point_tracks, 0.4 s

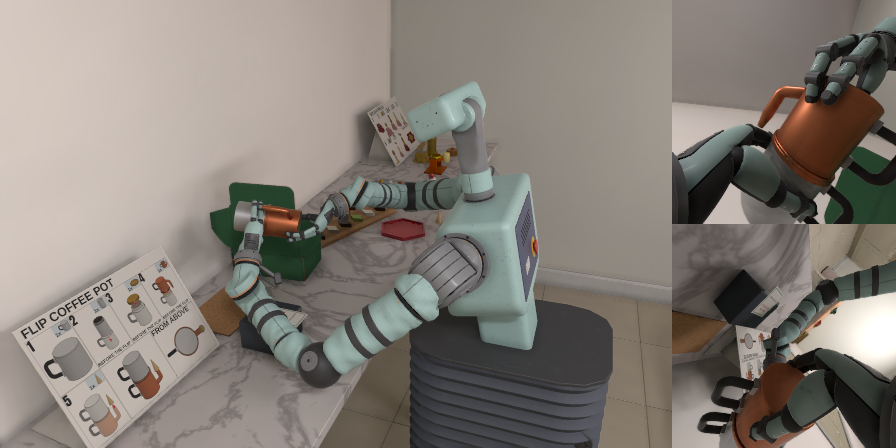R -112 5 1447, -99 9 9, -2 62 -79, 71, tips 15 0 105, 20 86 105, 3 81 105. L -201 -11 1443, -9 -42 90, -14 90 41, 70, tips 14 0 106, 18 -83 106, 4 -82 105. Base. Camera 832, -3 -91 -40
0: (337.6, 220.6, 1.436)
1: (292.1, 214.1, 1.483)
2: (289.3, 236.3, 1.411)
3: (0.015, 0.000, 0.105)
4: (0.020, 0.086, 0.105)
5: (0.003, 0.081, 0.105)
10: (254.1, 239.9, 1.335)
11: (254.3, 234.3, 1.462)
12: (257.3, 202.3, 1.425)
13: (0.014, 0.000, 0.106)
14: (0.018, -0.083, 0.106)
15: (0.004, -0.082, 0.105)
base: (0.000, 0.000, 0.000)

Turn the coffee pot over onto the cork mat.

0: (338.4, 221.0, 1.435)
1: (292.8, 215.2, 1.478)
2: (290.1, 235.0, 1.415)
3: (0.015, 0.003, 0.106)
4: (0.020, 0.083, 0.106)
5: (0.003, 0.080, 0.105)
10: (254.1, 239.8, 1.335)
11: (254.5, 231.7, 1.458)
12: (257.0, 205.0, 1.428)
13: (0.016, -0.043, 0.100)
14: (0.018, -0.059, 0.108)
15: (0.004, -0.067, 0.104)
